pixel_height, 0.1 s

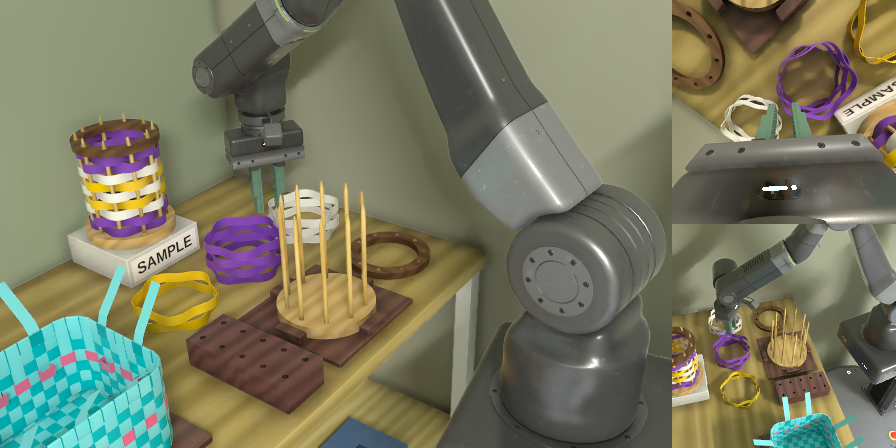R -123 523 1056, 0 100 -1, -94 0 -35, 21. Camera 613, -2 47 88, 100 4 0

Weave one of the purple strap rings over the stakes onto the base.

R269203087500500500500
